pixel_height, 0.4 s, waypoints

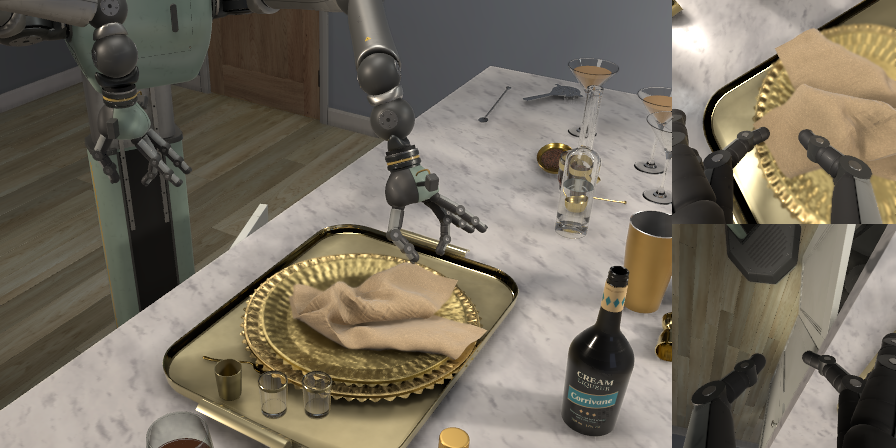R -382 689 1358, -1 100 0, 99 1 -14, 42, tips 0 -31 145, 23 103 129, 0 29 147, -23 99 132. L 160 753 1205, 26 87 -41, -92 10 -37, 33, tips 0 26 145, 23 -102 129, 0 -24 147, -23 -101 131. Camera 861, 0 50 86, 100 0 0

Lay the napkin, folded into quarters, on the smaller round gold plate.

R129174172500500500501t500500500i500500500m500500500r500504496 L427274066503496500501t500500500i500500500m500500500r500498498
